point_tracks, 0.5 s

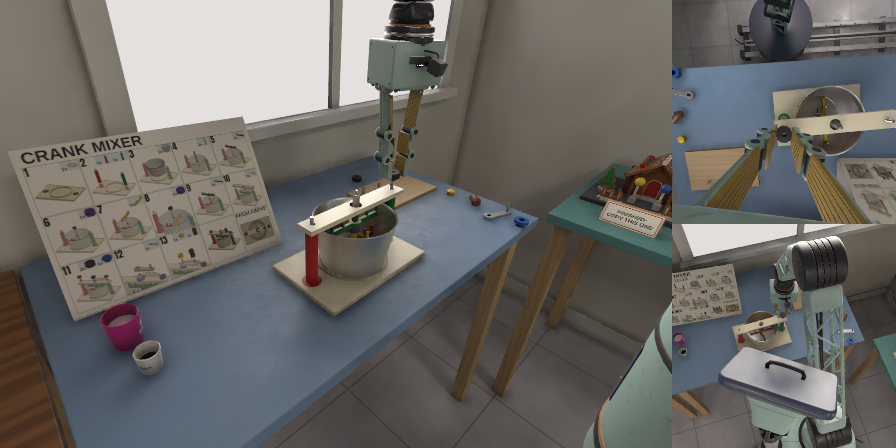R 123 -124 786, -3 86 50, -86 24 -46, 29. Base. Camera 488, 3 -86 -51
0: (399.4, 106.6, 0.726)
1: (401.7, 162.5, 0.797)
2: (383.7, 166.3, 0.775)
base: (0.000, 0.000, 0.000)

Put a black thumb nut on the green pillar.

0: (398.9, 108.9, 0.728)
1: (399.5, 164.8, 0.798)
2: (385.1, 167.8, 0.780)
